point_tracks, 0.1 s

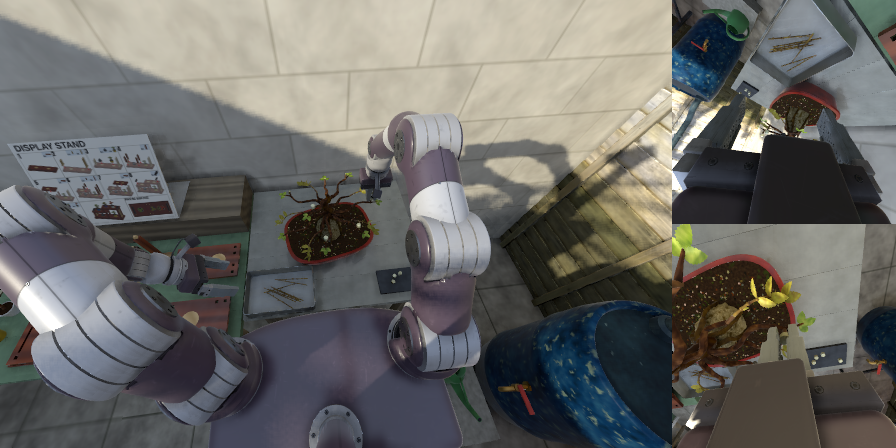R 122 -98 848, 0 48 88, 99 -9 5, 12. L -306 151 691, 62 28 74, -52 -56 64, 94. Base. Camera 886, 0 -55 -83
0: (375.3, 171.7, 0.743)
1: (365.7, 195.2, 0.847)
2: (374.8, 194.4, 0.849)
10: (180.8, 270.9, 0.603)
11: (222.2, 263.1, 0.728)
12: (231.7, 291.5, 0.654)
base: (0.000, 0.000, 0.000)

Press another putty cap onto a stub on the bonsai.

0: (375.3, 172.1, 0.744)
1: (367.4, 195.4, 0.849)
2: (373.1, 194.9, 0.850)
10: (180.8, 271.1, 0.602)
11: (222.2, 263.2, 0.728)
12: (231.7, 291.7, 0.654)
